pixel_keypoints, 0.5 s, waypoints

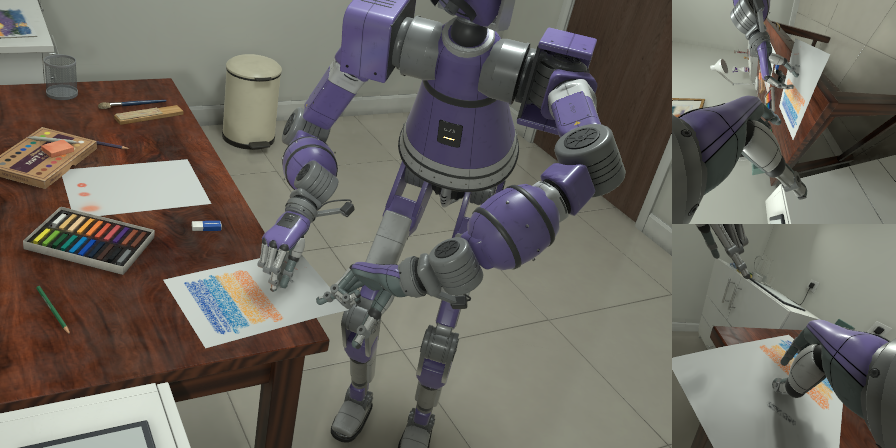R -109 114 1514, -20 97 16, -43 6 -90, 13, tips 15 27 124, 15 67 125, 6 44 74, -10 40 66. L 6 159 1301, -69 72 3, 51 52 -69, 72, tips 15 12 123, 16 -106 124, 6 -44 74, -10 -40 66. Camera 941, 13 -84 -53

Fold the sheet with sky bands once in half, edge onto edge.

R468471526466561519456562515t501495500i500504500m500500500r500500500 L552563500516665501490617499t500500500i500500500m500501500r500500500
